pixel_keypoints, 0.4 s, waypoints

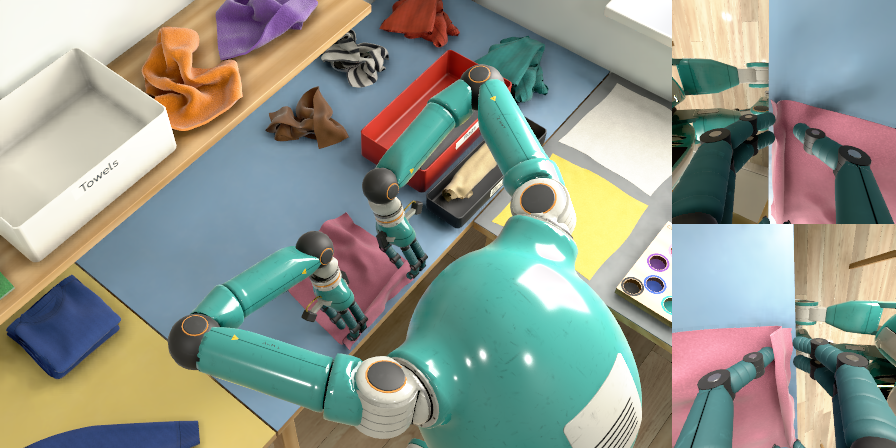R 150 91 1858, 27 71 66, 71 32 -63, 19, tips 0 -19 145, 12 18 147, -12 18 146. L 23 211 1783, 27 70 67, -71 -32 63, 19, tips 0 19 145, 12 -18 146, -12 -17 146. Base. Camera 1614, -4 -57 -82

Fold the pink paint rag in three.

R556497492559548495576562493t500495500i500506500m500505500 L495589491500638495518653492t500506500i500494500m500494500 B500500500
